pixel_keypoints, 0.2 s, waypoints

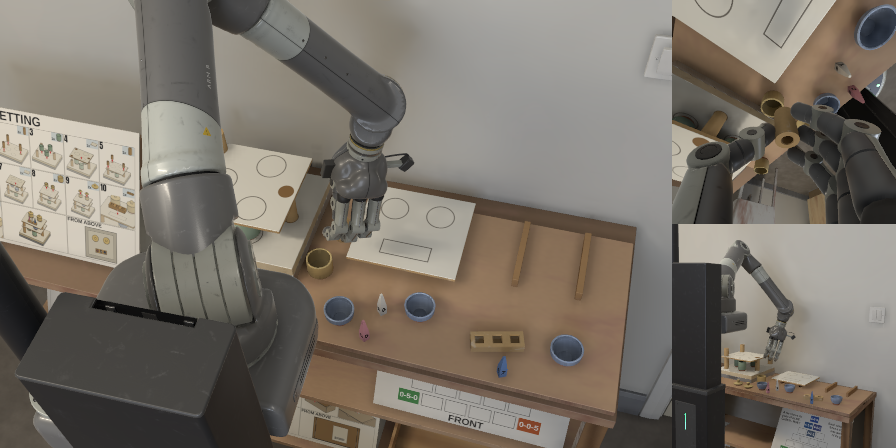R 12 -5 1451, -20 67 71, 27 73 -62, 24, tips 0 -22 175, 30 16 176, 0 26 179, -30 16 176. Camera 1302, -7 -63 -77

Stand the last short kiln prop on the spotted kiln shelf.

R499395512484457508489474515t500507497i500500500m500487496r500500500
